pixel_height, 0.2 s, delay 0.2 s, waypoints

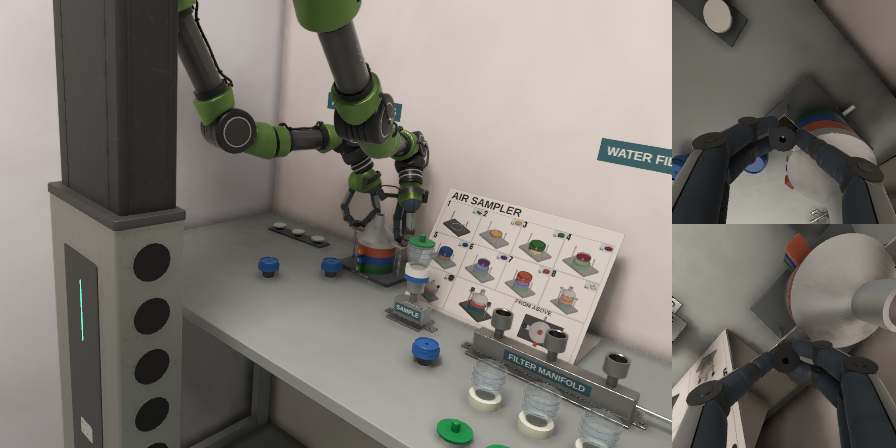R 218 456 1380, -1 100 7, -14 -7 99, 15, tips 0 -17 145, 12 16 146, -12 14 146. L 103 456 1494, -7 100 1, 99 7 -7, 15, tips 0 17 144, 12 -14 145, -12 -15 146. Base. Camera 582, 3 30 95, 100 -9 0

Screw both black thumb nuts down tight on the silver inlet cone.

R402237126499617501486t500527486i500479491m500481492 L357220126499617500485t500470484i500521490m500522490 B500500500
